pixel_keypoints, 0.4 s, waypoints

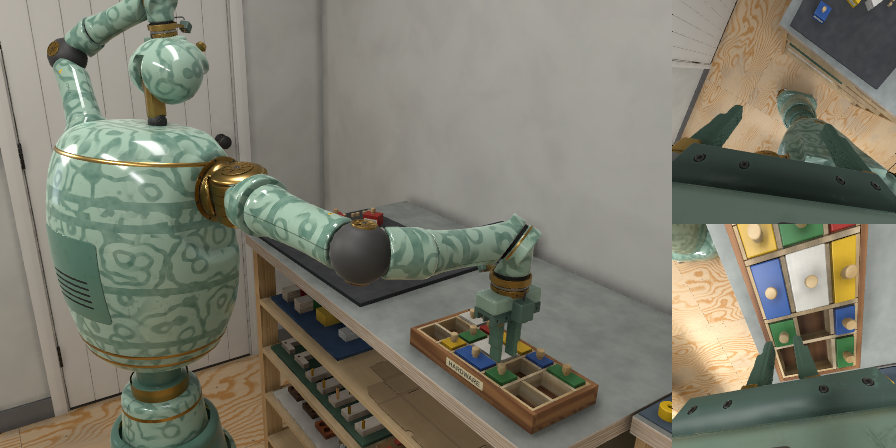R 298 226 1078, 1 94 33, 87 -17 47, 26. L -402 -339 1502, 7 91 41, 78 21 -60, 110. Base. Camera 680, -1 -94 -34

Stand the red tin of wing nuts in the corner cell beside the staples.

R671597500 L329220500 B513512500
